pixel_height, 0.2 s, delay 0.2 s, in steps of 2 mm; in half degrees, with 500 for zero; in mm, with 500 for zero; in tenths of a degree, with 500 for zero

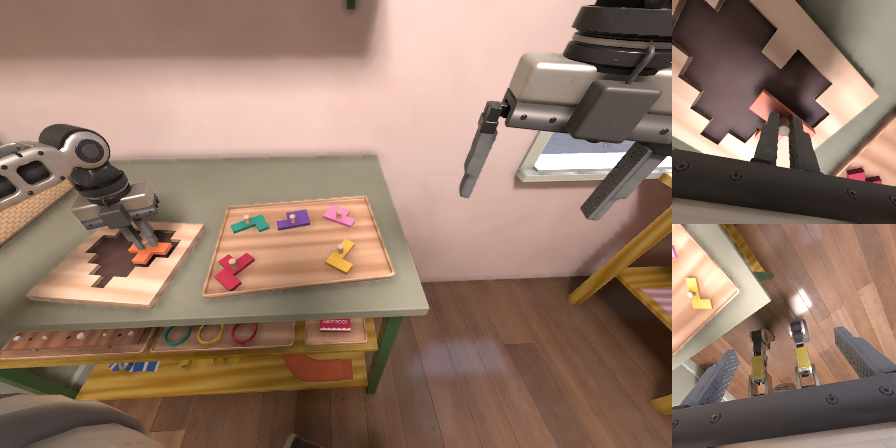R 204 158 219, 0 100 0, 95 0 -32, 110. L -396 383 364, 0 100 0, 92 0 40, 13. Base. Camera 1251, 0 68 74, 100 0 0

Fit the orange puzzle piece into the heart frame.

R528193547 L147243430500501500497
